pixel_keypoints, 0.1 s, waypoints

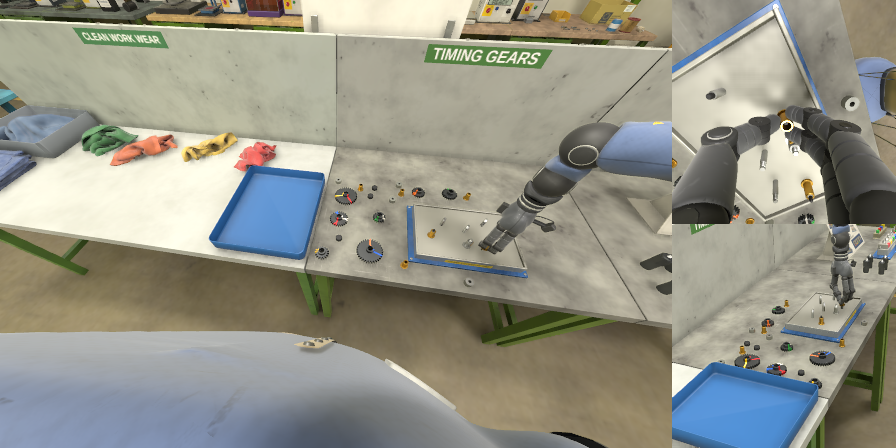R 506 61 736, -4 62 78, -65 58 -49, 4, tips 0 -15 176, 15 11 178, -15 12 178. Base. Camera 706, -1 -59 -81

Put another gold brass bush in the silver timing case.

R674494513651527509650530516t500507498i500493497m500492497 B500500500
